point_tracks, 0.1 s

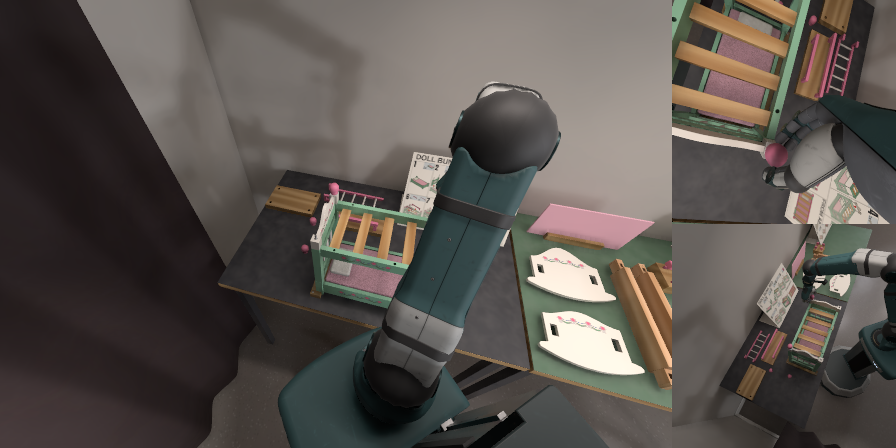R 339 -42 757, 45 82 36, -60 -2 80, 33, tips 15 23 124, 21 71 125, 4 71 125. Base. Camera 895, 0 -64 -77
0: (444.6, 169.1, 0.714)
1: (467.5, 207.5, 0.735)
2: (449.1, 207.9, 0.778)
3: (0.015, 0.023, 0.124)
4: (0.021, 0.071, 0.125)
5: (0.004, 0.071, 0.125)
base: (0.000, 0.000, 0.000)

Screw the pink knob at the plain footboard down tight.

0: (441.5, 177.9, 0.692)
1: (468.5, 205.2, 0.741)
2: (448.5, 211.0, 0.771)
